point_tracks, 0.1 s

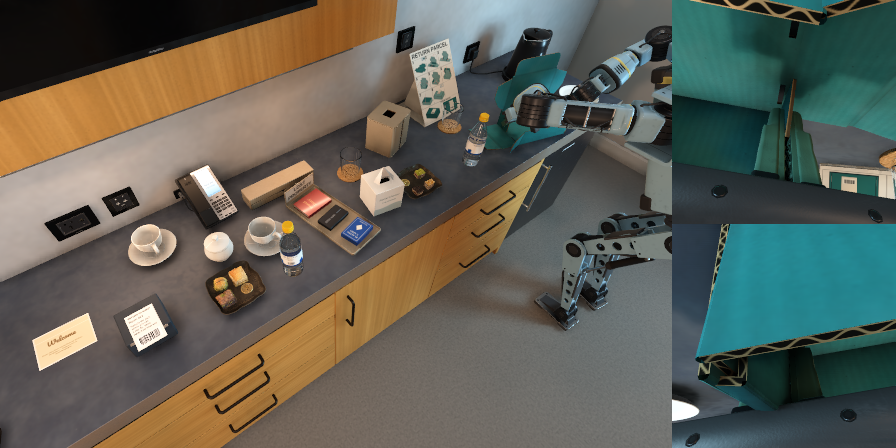R 925 -459 1777, -15 18 97, -94 27 -20, 10. L 706 -420 1717, -14 15 98, -96 22 -17, 2. Base. Camera 1082, 0 -65 -76
0: (569.4, 103.5, 1.660)
1: (552.7, 115.5, 1.780)
2: (546.8, 117.0, 1.774)
10: (521.6, 110.1, 1.600)
11: (502.3, 122.5, 1.716)
12: (507.1, 121.6, 1.719)
base: (0.000, 0.000, 0.000)

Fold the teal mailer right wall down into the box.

0: (570.3, 104.1, 1.659)
1: (552.0, 115.5, 1.778)
2: (547.7, 116.6, 1.774)
10: (521.1, 110.2, 1.601)
11: (499.1, 123.2, 1.714)
12: (509.6, 121.0, 1.723)
base: (0.000, 0.000, -0.001)
